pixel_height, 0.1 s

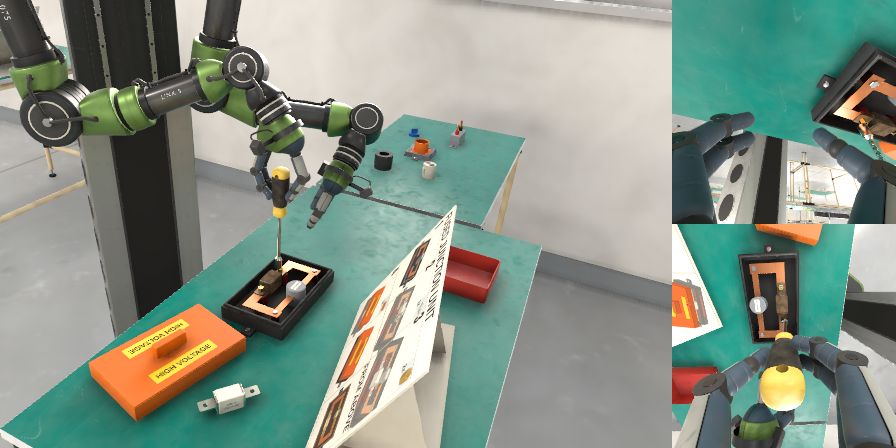R -82 460 930, -1 100 0, -92 -1 39, 22, tips 0 -22 145, 12 16 146, -12 19 145. L -15 583 1062, -40 91 7, -18 0 -98, 60, tips 0 39 137, 12 -38 139, -12 -38 139. Base. Camera 685, 3 49 87, 100 -6 0

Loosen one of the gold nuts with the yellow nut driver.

R279189231500495499485t500526490i500479491m500475489 L314215102500500500499t500500500i500500500m500500500 B500500500
